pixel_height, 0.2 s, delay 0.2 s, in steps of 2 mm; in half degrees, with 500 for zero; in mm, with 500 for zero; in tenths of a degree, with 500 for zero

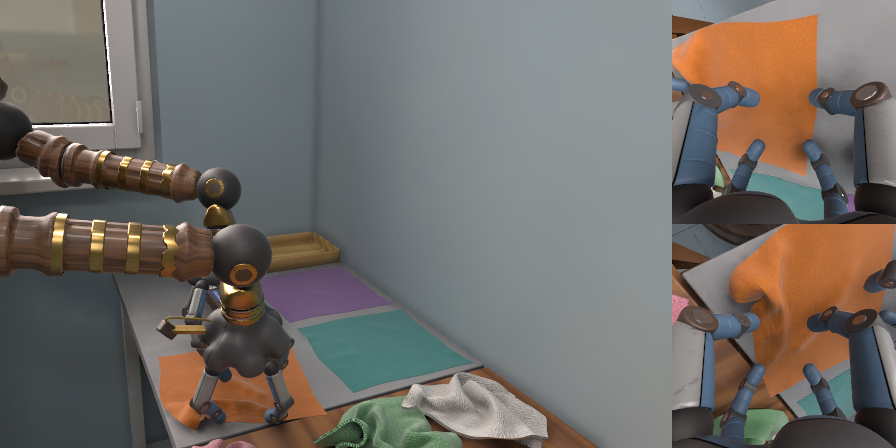R -123 530 795, -3 94 33, 66 -23 72, 90, tips 0 -55 178, 53 0 178, 0 54 178, -54 0 178. L -184 530 953, 9 95 -32, -87 23 44, 90, tips 0 56 178, 55 0 178, 0 -54 178, -54 0 178. Base. Camera 1341, 1 30 96, 100 -3 0

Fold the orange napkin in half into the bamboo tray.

R246395404499499499473t500513499i485500498m500484498r515500498 L226342403501500500474t500487498i484500498m500516498r516500498 B500500500
